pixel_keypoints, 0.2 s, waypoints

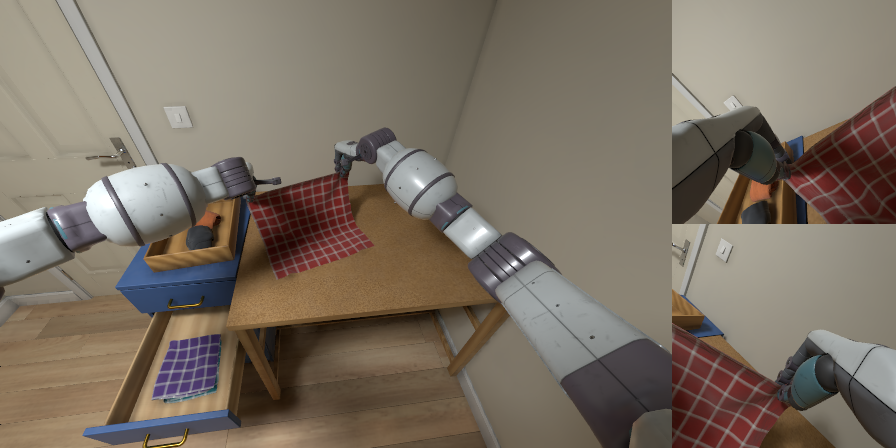R 20 -196 943, -14 51 85, -41 -81 42, 0, tips 19 51 153, 31 62 155, 5 61 155. L -283 -98 836, -12 50 86, 33 84 -44, 0, tips 17 -48 154, 26 -61 154, 6 -60 154. Base. Head -7 41. Camera 1507, 0 -75 -66

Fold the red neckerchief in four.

R507389532503427529501422529t506527489i497482492m502490495 L407423536415461532414454532t507467487i503516493m501507497 B500500500
